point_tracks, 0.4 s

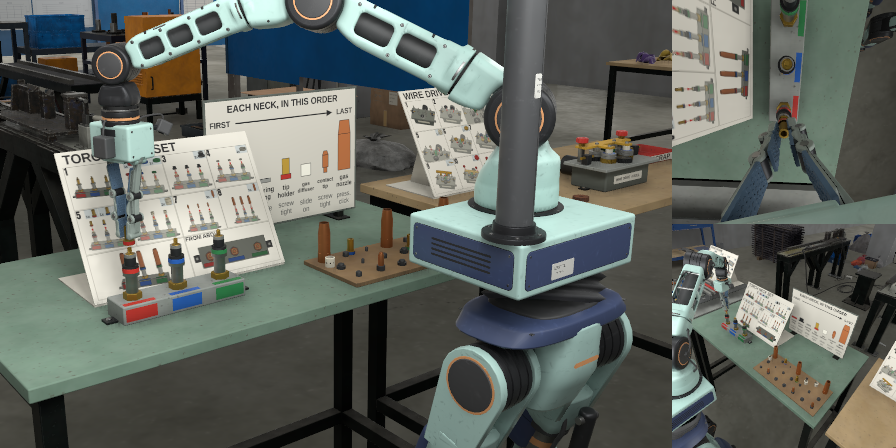R -363 3 1497, 0 96 27, 83 15 -53, 13. Base. Camera 586, 0 -96 -28
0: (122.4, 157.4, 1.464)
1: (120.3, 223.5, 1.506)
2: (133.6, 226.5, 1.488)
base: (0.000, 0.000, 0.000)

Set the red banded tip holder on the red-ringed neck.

0: (122.6, 162.9, 1.467)
1: (123.0, 229.3, 1.505)
2: (131.2, 231.1, 1.494)
